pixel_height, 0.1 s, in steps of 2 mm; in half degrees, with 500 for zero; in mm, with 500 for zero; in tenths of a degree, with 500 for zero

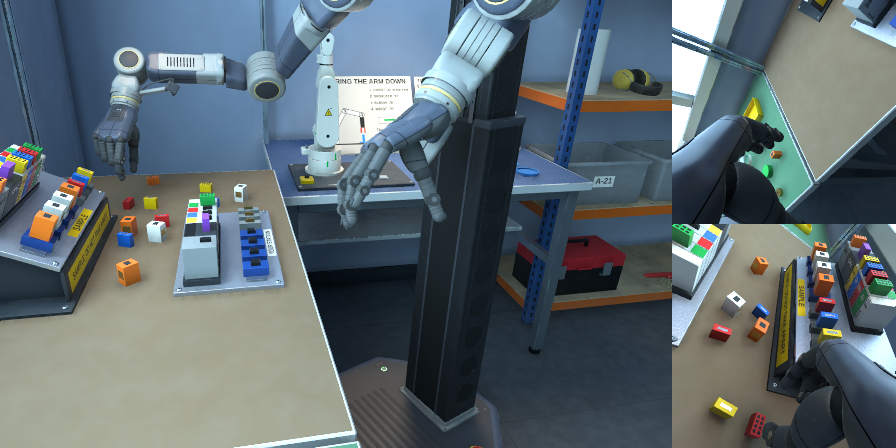R -450 353 1062, 0 100 0, -9 0 -100, 24, tips 15 20 125, 15 74 125, 6 44 74, -10 40 66, -21 39 60. L 78 241 578, 7 92 -38, 98 0 19, 96, tips 15 12 123, 21 -106 124, 4 -106 125, -13 -107 122, -28 -104 102. Base. Camera 1244, 1 40 91, 100 -3 0

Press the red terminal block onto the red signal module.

R125181432500492500499t500500500i500500500m500500500r500500500l500500500 L393214502 B500500500
